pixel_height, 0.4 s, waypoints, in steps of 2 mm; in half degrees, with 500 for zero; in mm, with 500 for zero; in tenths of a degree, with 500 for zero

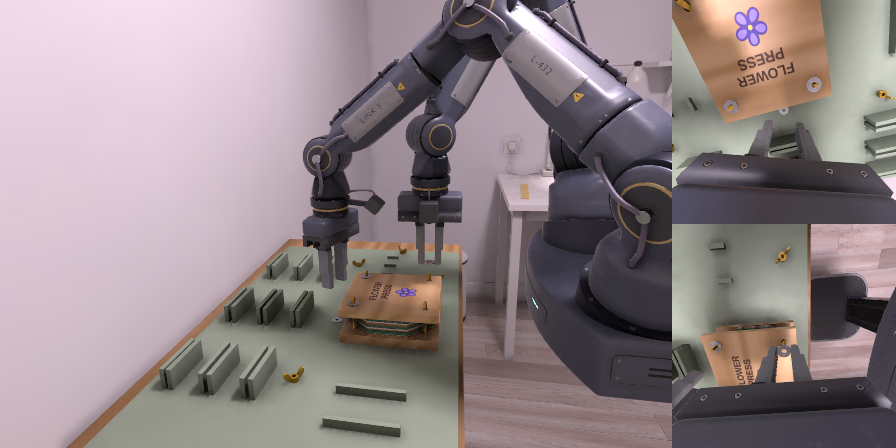R 159 312 824, 0 100 0, 97 0 -23, 19. L -19 335 802, 0 100 -1, -57 0 -82, 33. Base. Camera 1252, -1 28 96, 100 5 0

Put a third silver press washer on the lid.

R428256470500500500481 L335302433500484500500 B500500500
